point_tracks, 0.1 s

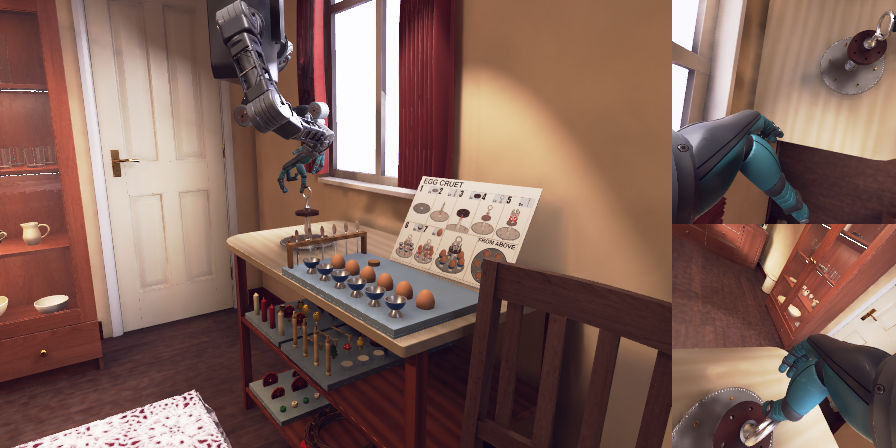R -157 -128 1692, 1 98 21, -98 -3 19, 50, tips 24 14 124, 24 79 126, 7 79 125, -10 40 66. L -133 -266 1967, -67 66 34, -71 -71 -1, 96, tips 15 12 123, 21 -106 124, 4 -106 125, -13 -107 122. Base. Camera 436, -1 -98 -21
0: (291.6, 155.4, 1.667)
1: (301.7, 188.3, 1.686)
2: (283.5, 188.0, 1.699)
3: (0.024, 0.014, 0.124)
4: (0.024, 0.079, 0.126)
5: (0.007, 0.079, 0.125)
6: (-0.010, 0.040, 0.066)
10: (322.3, 140.7, 1.926)
11: (294.4, 151.4, 1.967)
12: (313.5, 170.5, 1.967)
13: (0.015, 0.012, 0.123)
14: (0.021, -0.106, 0.124)
15: (0.004, -0.106, 0.125)
16: (-0.013, -0.107, 0.122)
base: (0.000, 0.000, 0.000)

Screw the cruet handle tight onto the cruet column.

0: (297.3, 155.4, 1.677)
1: (307.2, 188.0, 1.699)
2: (289.2, 188.0, 1.705)
3: (0.017, 0.016, 0.124)
5: (0.006, 0.079, 0.125)
10: (322.4, 140.5, 1.927)
11: (294.5, 151.3, 1.968)
12: (313.6, 170.4, 1.969)
